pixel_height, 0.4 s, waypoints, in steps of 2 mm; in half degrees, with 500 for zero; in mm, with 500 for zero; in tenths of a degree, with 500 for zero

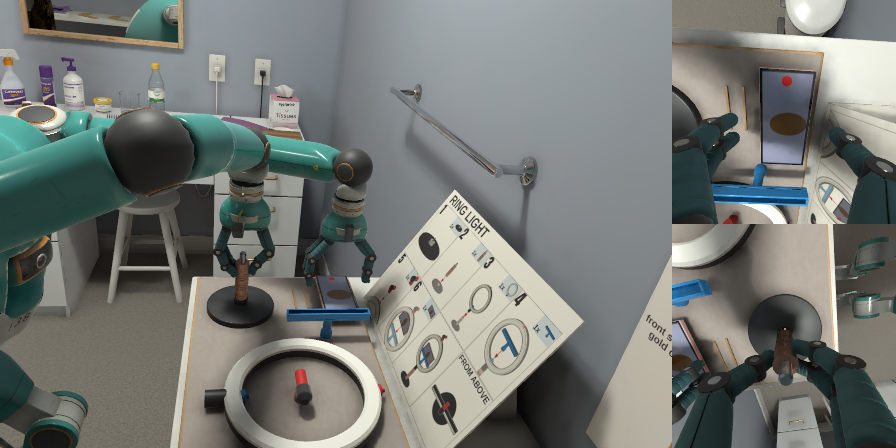R -114 507 806, 0 100 1, -100 0 -3, 13, tips 0 -16 144, 12 15 146, -12 13 145. L 70 540 860, 0 100 -1, 98 0 18, 100, tips 0 59 146, 12 -58 147, -12 -58 147. Base. Camera 1372, 5 44 90, 99 -12 0

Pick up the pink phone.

R241266433500603502487t500530482i500475488m500479490 L337275417500500500501t500501500i500500500m500500500 B500500500
